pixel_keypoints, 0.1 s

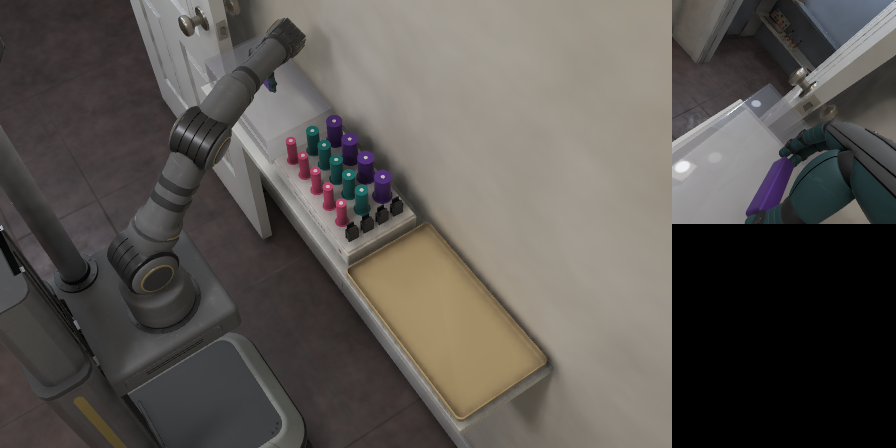R -157 -324 1716, 5 55 83, -54 -69 48, 62, tips 13 2 105, 18 78 106, 3 77 106. Base. Camera 1347, -4 -55 -83

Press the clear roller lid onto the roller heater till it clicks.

R421221501437297502420267500t500498500i500496500m500495500 B500500500
